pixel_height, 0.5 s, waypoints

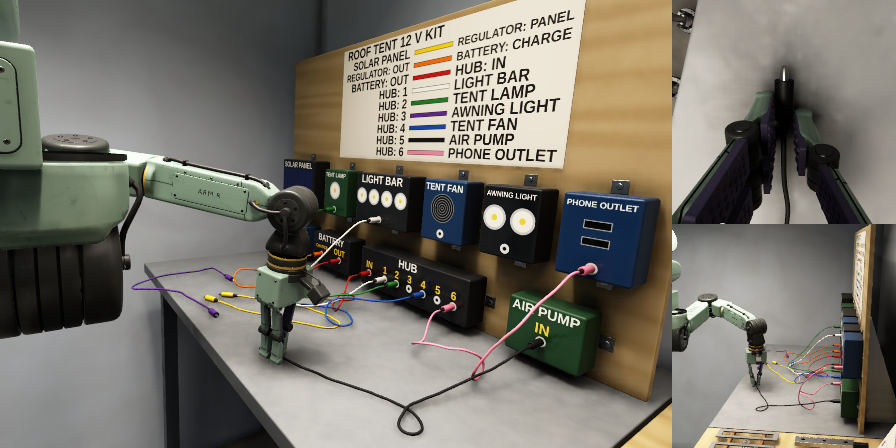R -87 330 658, -10 99 7, 57 0 82, 12. Base. Camera 350, 1 16 99, 100 -5 0

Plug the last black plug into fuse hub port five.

R281318071500519500488
